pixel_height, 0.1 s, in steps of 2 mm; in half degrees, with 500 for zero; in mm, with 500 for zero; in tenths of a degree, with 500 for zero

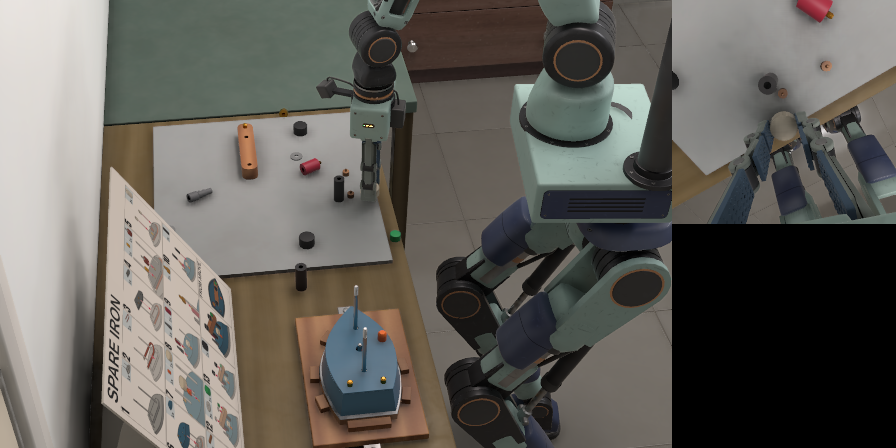R 64 1156 1406, 0 100 0, 17 0 99, 30. Base. Camera 1988, 0 66 75, 100 -1 0

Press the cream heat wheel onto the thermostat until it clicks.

R369173430500497500489 B500500500
